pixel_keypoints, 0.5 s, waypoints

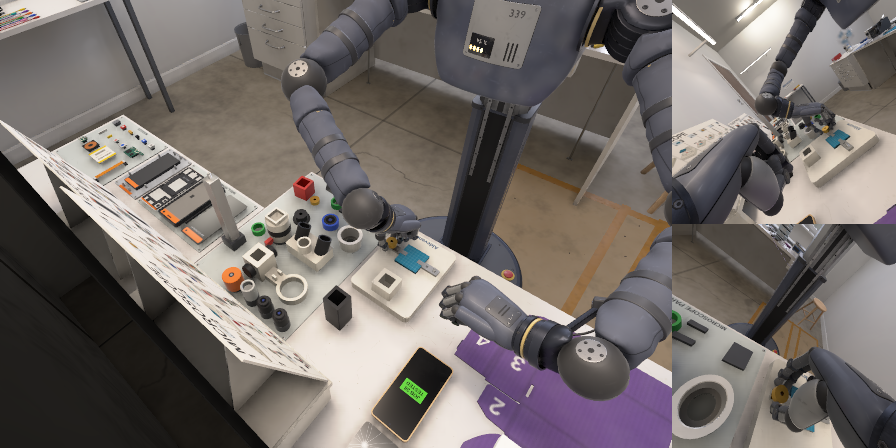R 127 37 905, 6 65 75, 75 -53 40, 21, tips 15 25 124, 24 61 126, 6 61 126, -10 40 66, -22 39 59. L 200 138 672, -28 29 91, 60 80 -7, 0, tips 21 -44 80, 18 -47 124, 6 -44 74, -10 -40 66, -22 -39 60. Base. Camera 754, -5 -66 -75

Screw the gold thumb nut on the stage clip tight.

R557469500550527505557520496t503530491i497486494m499486493r500500495l501500497 L665607500t501499501i500499501m500500500r500500500l500500501 B500500500
